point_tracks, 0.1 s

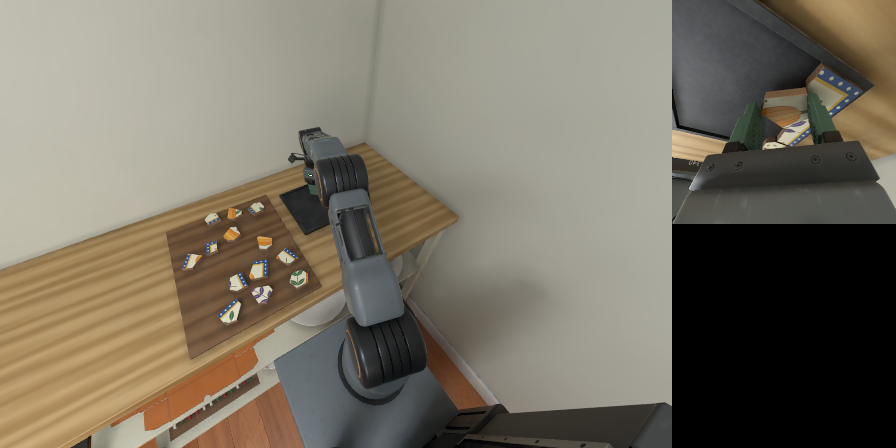R -66 -142 899, 6 66 75, 32 -72 61, 53. Base. Camera 646, 0 -64 -76
0: (313.3, 157.7, 0.809)
1: (313.7, 191.5, 0.876)
2: (320.9, 179.3, 0.921)
base: (0.000, 0.000, 0.000)

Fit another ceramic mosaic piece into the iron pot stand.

0: (313.2, 159.9, 0.815)
1: (314.1, 192.9, 0.884)
2: (321.0, 181.3, 0.926)
